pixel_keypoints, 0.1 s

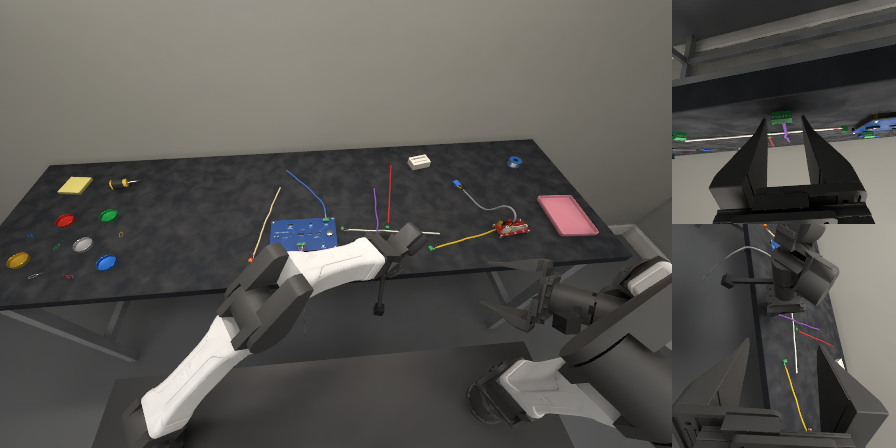R 291 113 525, -67 -15 72, 16 -98 -6, 75. L 118 106 781, 3 -11 99, -100 -4 2, 38. Head -5 52. Camera 1499, 0 -61 -79

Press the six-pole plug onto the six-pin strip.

R733623500 L547574502530555502551556501
